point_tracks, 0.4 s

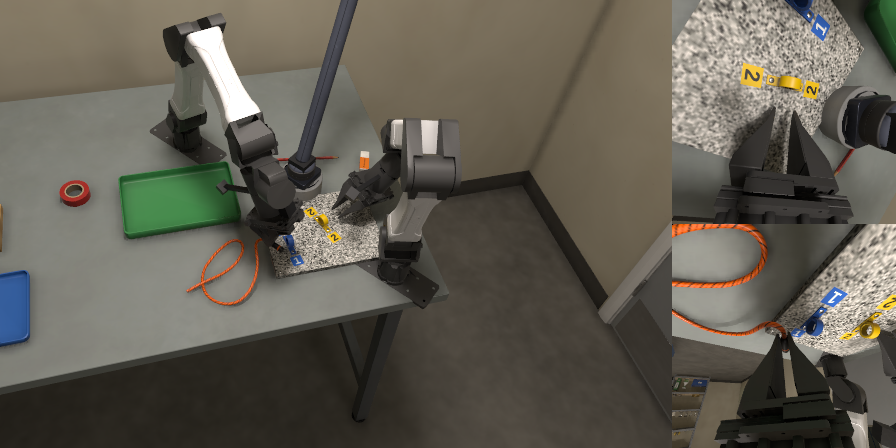R -139 33 1324, 26 76 60, 47 -64 60, 11. L 7 -30 1420, -58 55 60, -56 -80 20, 22. Camera 1976, 9 -62 -78
0: (248.6, 193.4, 1.251)
1: (264.1, 243.8, 1.314)
2: (272.1, 234.0, 1.333)
10: (370.9, 177.4, 1.348)
11: (332.7, 202.1, 1.424)
12: (343.3, 217.2, 1.416)

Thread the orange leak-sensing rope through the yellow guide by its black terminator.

0: (261.6, 199.9, 1.248)
1: (284.2, 243.0, 1.323)
2: (284.7, 235.6, 1.337)
10: (371.0, 177.4, 1.348)
11: (332.7, 202.0, 1.424)
12: (343.4, 217.1, 1.416)
